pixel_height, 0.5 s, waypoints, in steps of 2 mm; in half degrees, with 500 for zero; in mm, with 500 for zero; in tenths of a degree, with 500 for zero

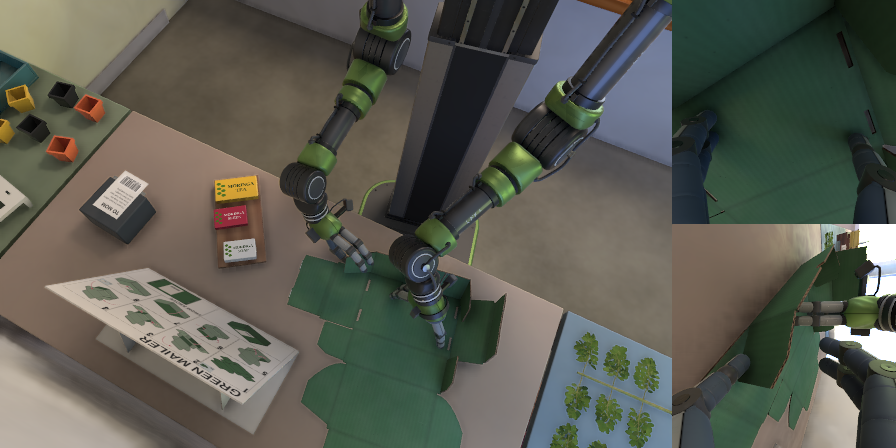R 55 1010 393, 64 48 -60, 35 -88 -33, 70, tips 0 -44 146, 12 43 146, -12 43 147. L 196 1060 280, 0 100 0, 61 0 -79, 126, tips 0 75 145, 12 -75 146, -12 -74 146. Base. Camera 1936, 1 90 44, 100 -1 0

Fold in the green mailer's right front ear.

R374284464500474500501t500500500i500500500m500500500 L418316434500500499492t500496502i500503502m500504502 B500499500
